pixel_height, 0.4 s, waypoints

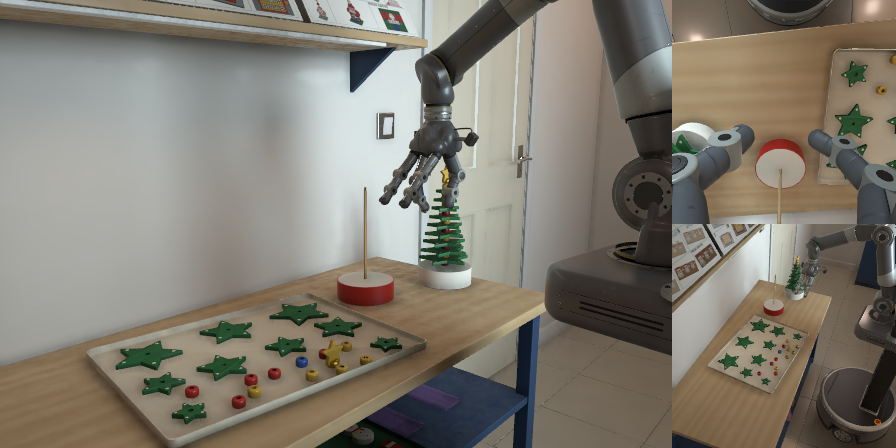R 219 196 1233, 0 100 0, -80 0 -60, 53, tips 0 -42 176, 30 125 157, 0 34 178, -30 125 157. Base. Camera 482, 0 20 98, 100 1 0

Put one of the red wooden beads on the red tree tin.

R435199286500500500495t500505500i500500500m500500500r500500500
